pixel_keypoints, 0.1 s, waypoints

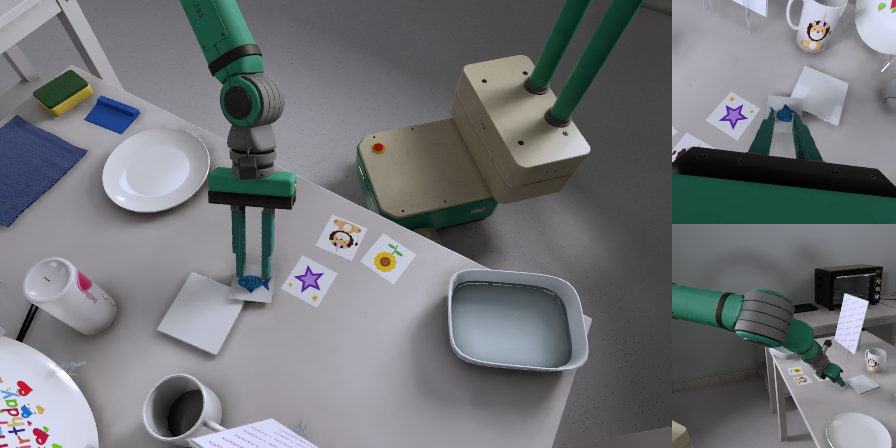R -137 76 765, -6 93 36, -100 -8 4, 30. Camera 718, 0 -50 -87

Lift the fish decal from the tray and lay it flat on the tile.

R417462504432566505403562505
